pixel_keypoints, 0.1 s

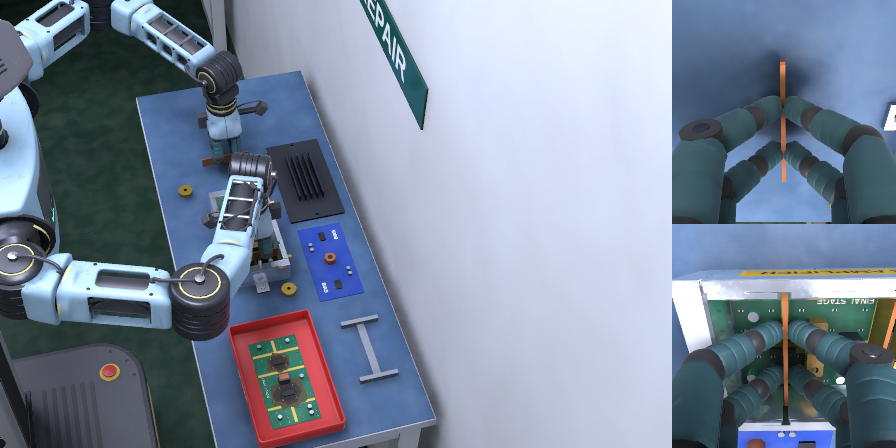R -155 53 1931, -3 64 77, -27 -74 61, 1, tips 18 -7 131, 19 10 131, -19 10 131, -19 -7 132. L -227 -142 2092, -3 64 77, 27 74 -61, 0, tips 19 6 130, 19 -7 131, -19 -7 131, -19 6 130. Base. Camera 2349, 3 -64 -77

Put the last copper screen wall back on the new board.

R416476498419545497416530499t500498500i500500500m500500500r500498500 L387323485391394486389382486t500485492i500524486m500522487r500479487 B500500500
